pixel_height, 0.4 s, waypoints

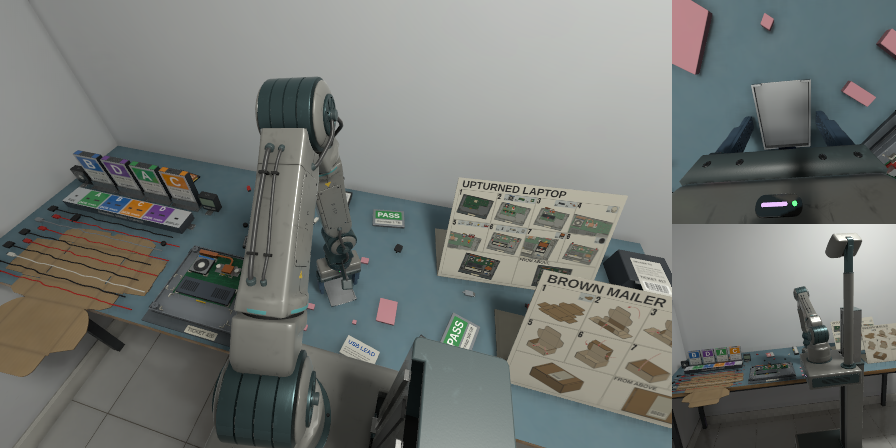R 7 796 464, 0 100 0, -95 0 -31, 90. Base. Head -74 49. Camera 815, 0 75 66, 100 0 0

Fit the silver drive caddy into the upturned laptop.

R337284015500500500500 B500500500
